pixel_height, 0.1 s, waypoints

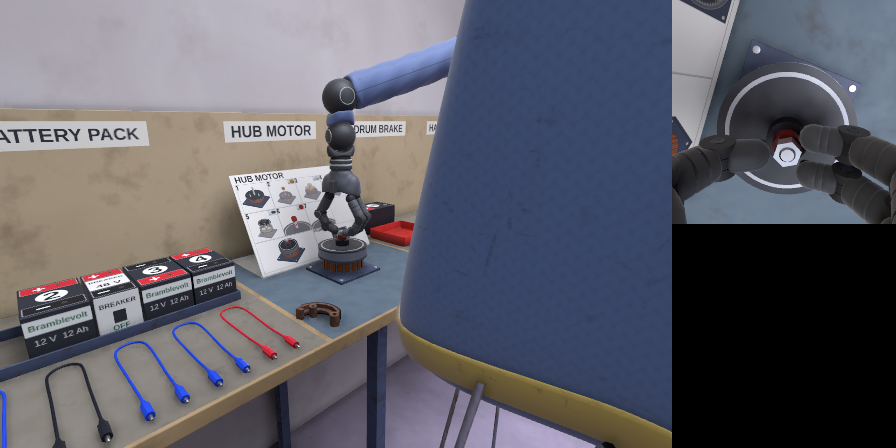R 10 280 964, -1 100 1, 86 1 -50, 21, tips 0 -22 158, 15 21 160, -15 21 160. Base. Camera 386, 0 25 97, 100 2 0

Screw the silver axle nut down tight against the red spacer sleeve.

R340233106501453500501t500500500i500501500m500500500 B500501500
